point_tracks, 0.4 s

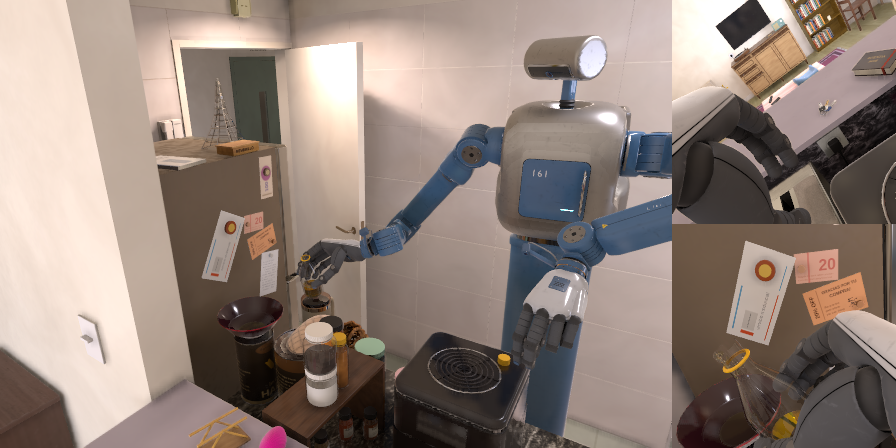R -85 169 1440, -67 73 -14, -61 -43 66, 55, tips 23 27 176, 30 102 178, 6 105 178, -17 103 172, -40 101 155. L 422 283 974, -17 97 17, 63 -3 78, 47, tips 21 -32 177, 34 -100 178, 9 -100 178, -14 -57 94, -30 -56 84. Camera 1957, -3 -94 -34
0: (333.3, 247.9, 1.457)
1: (315.2, 281.5, 1.415)
2: (301.8, 269.7, 1.465)
3: (0.023, 0.027, 0.176)
4: (0.030, 0.102, 0.178)
5: (0.006, 0.105, 0.178)
6: (-0.017, 0.103, 0.172)
7: (-0.040, 0.101, 0.155)
10: (542.5, 301.2, 0.954)
11: (533.2, 349.3, 1.000)
12: (524.3, 357.1, 0.948)
13: (0.021, -0.032, 0.177)
14: (0.034, -0.100, 0.178)
15: (0.009, -0.100, 0.178)
16: (-0.014, -0.057, 0.094)
17: (-0.030, -0.056, 0.084)

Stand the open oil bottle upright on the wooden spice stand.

0: (363.4, 258.1, 1.416)
1: (346.4, 289.8, 1.353)
2: (332.5, 281.9, 1.392)
3: (0.023, 0.057, 0.170)
4: (0.030, 0.086, 0.174)
5: (0.006, 0.095, 0.175)
6: (-0.017, 0.101, 0.172)
10: (542.4, 300.9, 0.954)
11: (533.1, 349.0, 1.001)
12: (524.1, 356.8, 0.949)
15: (0.009, -0.101, 0.178)
